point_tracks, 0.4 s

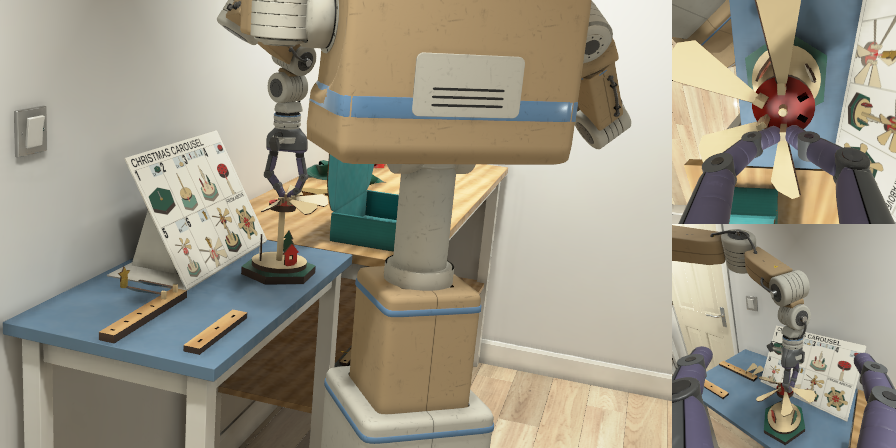R 160 -316 1994, -98 5 -18, -19 -25 95, 126, tips 0 -74 146, 0 74 147. L -111 -70 2042, -3 96 28, -96 -11 25, 1, tips 0 8 146, 0 -9 146. Base. Camera 1467, 7 -96 -27
0: (461.6, 76.2, 2.015)
1: (417.8, 81.1, 1.924)
2: (400.2, 74.1, 2.063)
3: (0.000, -0.074, 0.146)
4: (0.000, 0.074, 0.147)
10: (286.0, 138.4, 2.008)
11: (280.6, 191.1, 2.044)
12: (289.6, 192.0, 2.039)
13: (0.000, 0.008, 0.146)
14: (0.000, -0.009, 0.146)
base: (0.000, 0.000, 0.000)

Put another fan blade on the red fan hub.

0: (461.5, 76.2, 2.015)
1: (417.7, 81.1, 1.924)
2: (400.1, 74.0, 2.063)
10: (286.0, 138.4, 2.008)
11: (279.1, 190.9, 2.045)
12: (291.1, 192.1, 2.038)
13: (0.000, 0.011, 0.145)
14: (0.000, -0.012, 0.146)
